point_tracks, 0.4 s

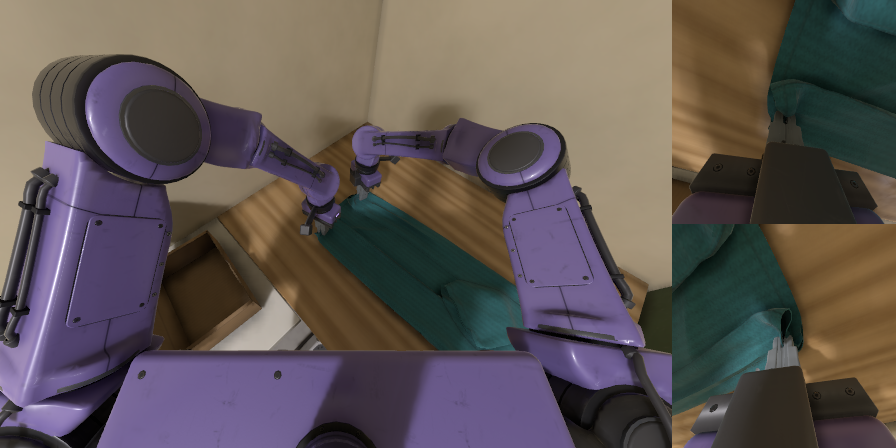R 87 -98 748, 0 53 85, -50 -73 46, 3. L -38 14 677, 0 53 85, 85 44 -28, 4. Base. Head 0 58. Camera 607, 0 -53 -85
0: (365.2, 167.1, 0.647)
1: (363.1, 196.1, 0.743)
2: (359.3, 191.5, 0.753)
10: (319.9, 203.8, 0.575)
11: (325.7, 229.5, 0.674)
12: (319.0, 225.9, 0.680)
base: (0.000, 0.000, 0.000)
head: (0.001, 1.011)

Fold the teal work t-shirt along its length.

0: (364.8, 153.2, 0.617)
1: (362.4, 185.0, 0.714)
2: (358.8, 181.0, 0.723)
10: (317.0, 190.3, 0.546)
11: (322.8, 218.9, 0.645)
12: (317.2, 215.8, 0.651)
